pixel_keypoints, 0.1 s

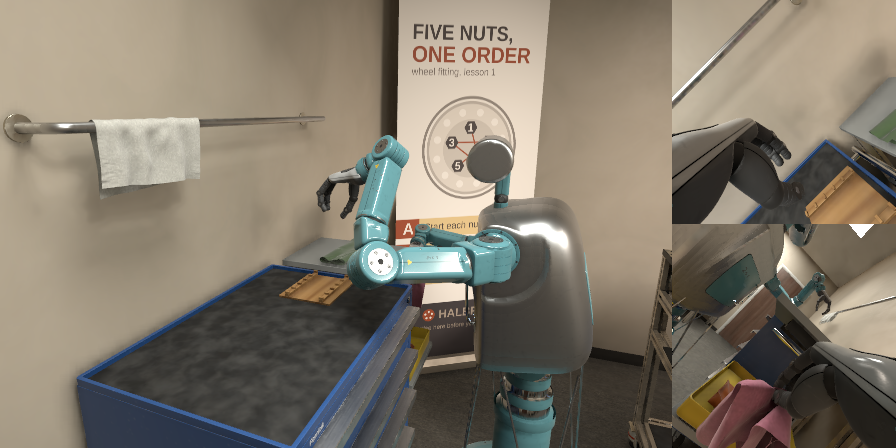R 301 188 1737, -23 93 -28, -37 -35 -86, 0, tips 15 44 122, 21 57 125, 4 55 124. L -2 -38 1168, -26 89 37, 84 40 -37, 36, tips 15 -21 124, 21 -72 125, 4 -73 125. Base. Camera 1439, -1 -97 -24

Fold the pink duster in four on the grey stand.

R580530501575573501574572501t502519491i499484494m500495498 L510419502509490500489475503t500500500 B500500500
